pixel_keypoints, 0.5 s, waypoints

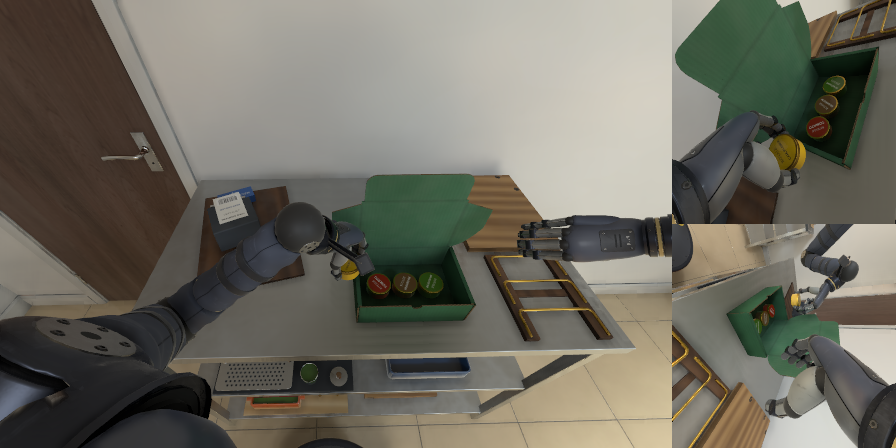R 409 45 538, -7 5 100, -99 8 -8, 68, tips 15 5 124, 21 88 125, 4 88 125, -12 89 122, -28 91 109. L 24 88 589, 0 70 72, -61 57 -55, 49, tips 15 -16 124, 24 -79 125, 6 -80 125, -10 -43 56, -22 -42 51. Base. Head 26 46. Camera 609, 0 -70 -72

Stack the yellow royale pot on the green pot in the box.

R771537500728530500684536499t500500500i500500500m500501500r500501500l500499500 L617501534596568537605544523t502474494i499513498m499514496r499500500l500500500 B500500500
